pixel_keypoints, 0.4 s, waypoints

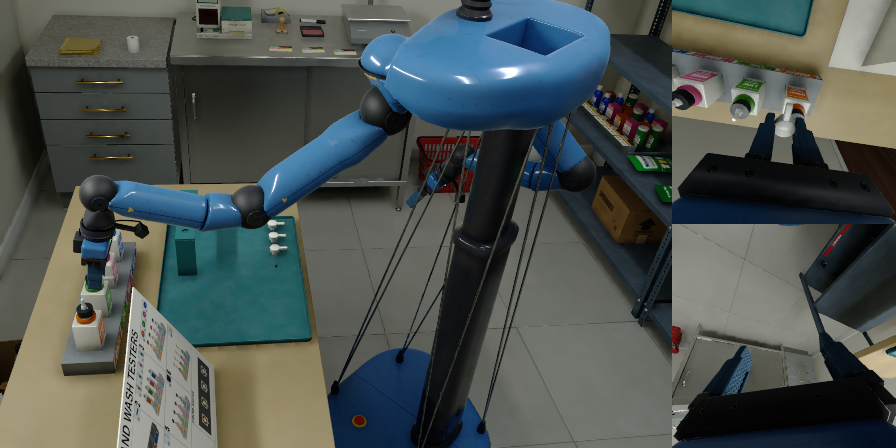R 265 -87 2018, -45 47 76, -66 40 -63, 94. L -523 119 1413, -23 80 55, 12 58 -80, 27. Base. Camera 1160, 7 -81 -58

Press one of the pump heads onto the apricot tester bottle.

R605427500 L247527484243596492244586477
